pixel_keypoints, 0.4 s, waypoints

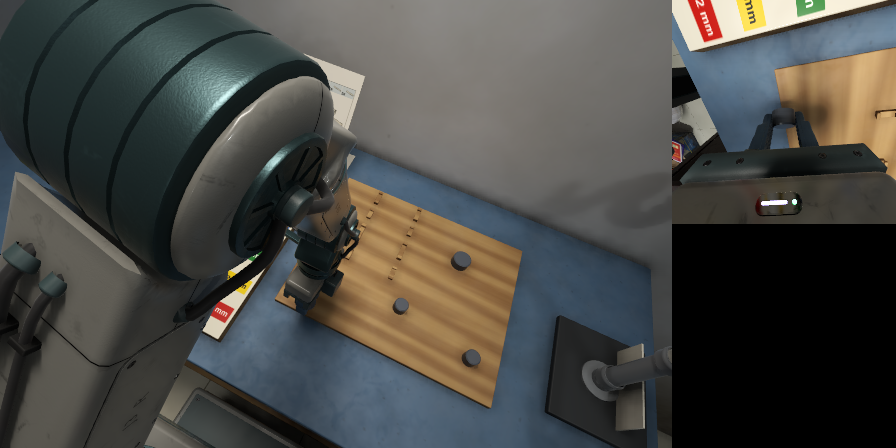R -51 140 663, -18 64 75, 48 -60 63, 31. Base. Camera 1493, 9 -55 -83

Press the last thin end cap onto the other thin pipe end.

R455547523421588525427577497 B500500500
